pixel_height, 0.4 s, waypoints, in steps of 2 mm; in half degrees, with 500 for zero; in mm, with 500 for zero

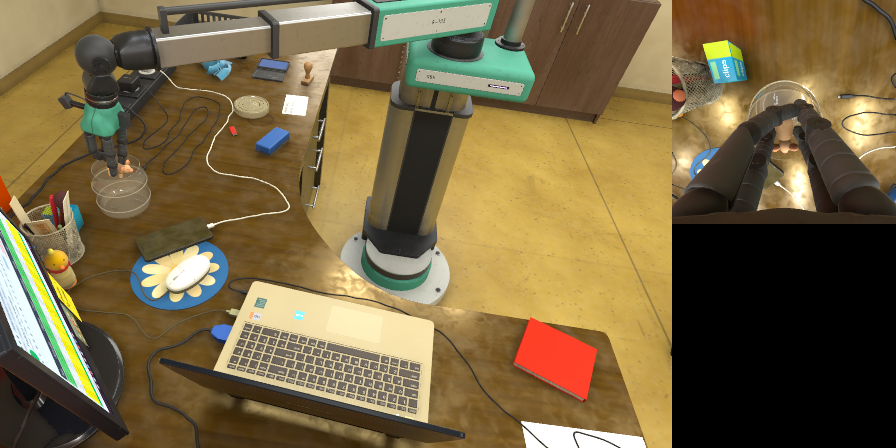R -445 653 859, -14 99 2, 15 0 99, 0, tips 18 9 143, 18 19 157, -18 18 157, -18 -18 157. Camera 1536, 6 68 73, 100 -9 0

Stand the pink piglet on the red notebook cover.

R104145460500500499500t500504497i500490498m500496499r500504500
